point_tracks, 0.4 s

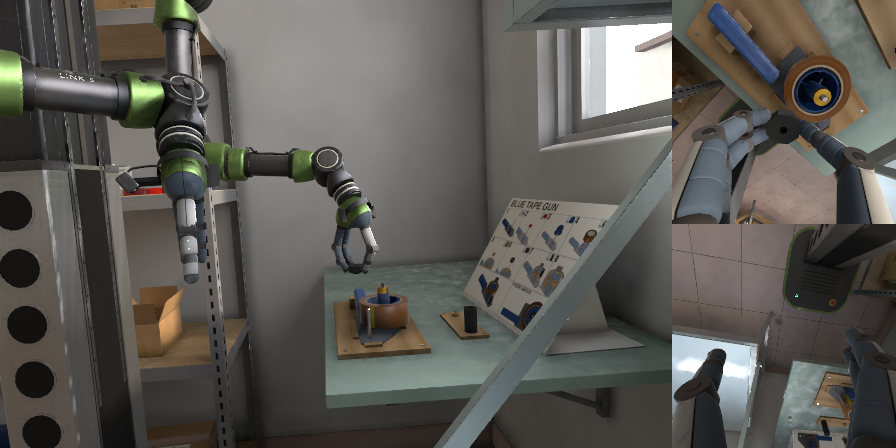R -199 52 593, 6 99 10, -29 -7 95, 126, tips 0 -75 146, 12 74 147, -12 74 147. L 46 93 963, 6 99 10, 70 3 -71, 29, tips 0 24 145, 12 -23 146, -12 -23 147. Base. Camera 338, -6 -99 -10
0: (183.2, 173.7, 0.582)
1: (190.0, 270.0, 0.524)
2: (192.6, 253.1, 0.663)
3: (0.000, -0.075, 0.146)
4: (0.012, 0.074, 0.147)
5: (-0.012, 0.074, 0.147)
10: (352.3, 211.0, 0.951)
11: (363.5, 265.2, 0.946)
12: (347.5, 263.1, 0.981)
13: (0.000, 0.024, 0.145)
14: (0.012, -0.023, 0.146)
15: (-0.012, -0.023, 0.147)
base: (0.000, 0.000, 0.000)

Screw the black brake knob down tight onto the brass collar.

0: (180.8, 173.6, 0.580)
1: (187.5, 270.2, 0.522)
2: (190.7, 253.2, 0.661)
10: (361.0, 207.4, 0.942)
11: (370.3, 261.5, 0.944)
12: (357.7, 260.4, 0.965)
13: (0.000, 0.016, 0.144)
14: (0.012, -0.016, 0.144)
15: (-0.012, -0.016, 0.146)
base: (-0.001, 0.000, 0.000)
